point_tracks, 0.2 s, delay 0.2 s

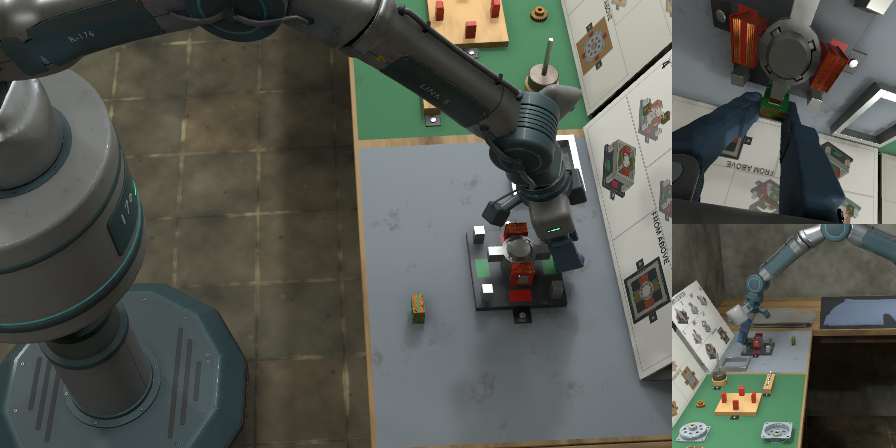R 313 21 1331, 38 51 77, -3 -83 56, 28. Base. Camera 1184, -4 -55 -83
0: (546.3, 191.3, 1.238)
1: (567.5, 253.1, 1.318)
2: (561.7, 223.8, 1.345)
base: (0.000, 0.000, 0.000)

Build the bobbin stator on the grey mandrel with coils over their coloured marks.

0: (542.6, 193.0, 1.237)
1: (561.9, 245.5, 1.325)
2: (559.7, 232.5, 1.337)
